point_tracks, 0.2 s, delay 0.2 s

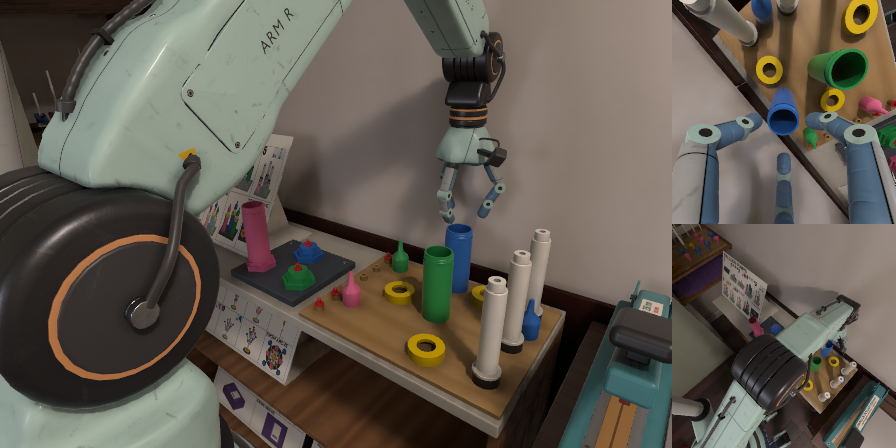R 224 -27 731, 5 92 39, -96 -6 26, 57, tips 0 -36 147, 32 18 147, -32 18 147. Base. Camera 448, -5 -92 -40
0: (464.9, 141.6, 0.684)
1: (482.4, 209.4, 0.721)
2: (437.6, 207.1, 0.741)
3: (0.000, -0.036, 0.147)
4: (0.032, 0.018, 0.147)
5: (-0.032, 0.018, 0.147)
base: (0.000, 0.000, 0.000)

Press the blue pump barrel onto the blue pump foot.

0: (463.9, 154.8, 0.694)
1: (481.2, 221.0, 0.731)
2: (437.1, 218.5, 0.751)
4: (0.031, 0.018, 0.146)
5: (-0.032, 0.018, 0.146)
